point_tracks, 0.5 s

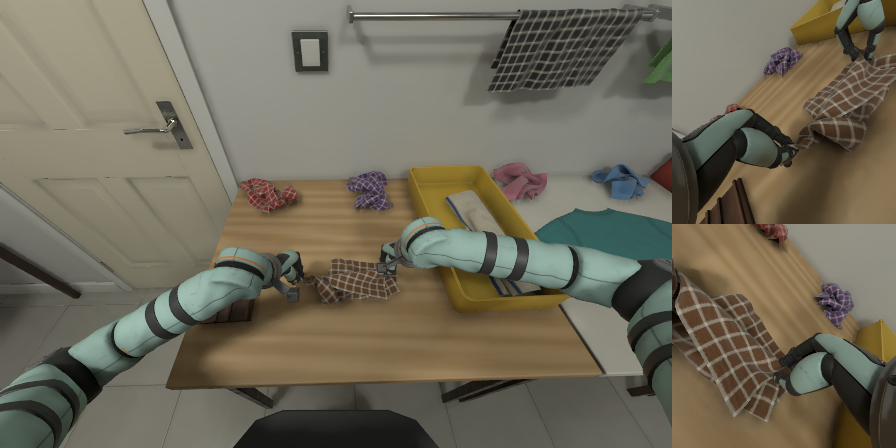R 125 121 602, -4 81 58, -15 -58 80, 0, tips 13 39 102, 18 48 106, 4 44 104. L -89 128 568, 17 68 71, -21 73 -65, 0, tips 15 -40 103, 19 -45 106, 4 -32 101. Base. Head 0 40. Camera 558, 0 -67 -74
0: (394.5, 233.7, 0.533)
1: (387.1, 275.2, 0.594)
2: (384.5, 269.2, 0.610)
3: (0.013, 0.039, 0.102)
4: (0.018, 0.048, 0.106)
5: (0.004, 0.044, 0.104)
10: (279.8, 246.5, 0.482)
11: (295.5, 282.1, 0.561)
12: (298.1, 274.5, 0.574)
13: (0.015, -0.040, 0.103)
14: (0.019, -0.045, 0.106)
15: (0.004, -0.032, 0.101)
base: (0.000, 0.000, 0.000)
head: (-0.001, 0.701)

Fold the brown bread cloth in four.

0: (396.7, 240.2, 0.510)
1: (389.5, 284.3, 0.567)
2: (386.7, 278.0, 0.584)
3: (0.017, 0.064, 0.088)
4: (0.016, 0.024, 0.094)
5: (0.004, 0.035, 0.099)
10: (277.2, 251.3, 0.470)
11: (293.6, 287.1, 0.548)
12: (296.4, 279.2, 0.561)
13: (0.017, -0.068, 0.085)
14: (0.015, -0.018, 0.092)
15: (0.005, -0.027, 0.098)
